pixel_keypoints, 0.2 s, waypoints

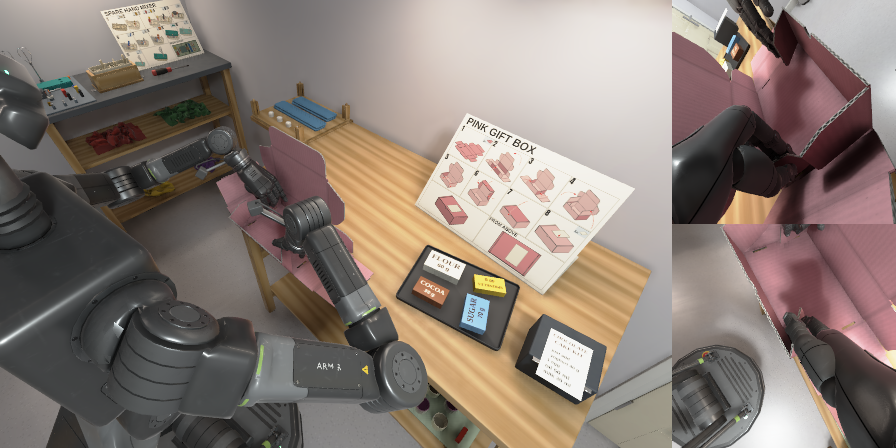R -132 118 773, -37 87 33, 7 -33 94, 30, tips 55 104 74, 26 143 96, 4 154 101, -17 142 101, -40 122 85. L -207 -56 990, 17 56 81, -74 -48 48, 0, tips 15 -38 124, 21 -50 125, 4 -50 124, -12 -48 121, -28 -88 110. Base. Camera 1530, 0 -70 -72

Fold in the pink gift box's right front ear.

R451505511433576516438563507t500500500i502500500m500499501r500503496l500500500 L417434507428470509434477504t502470486i497521489m500504498r500503498l500499500 B500500500
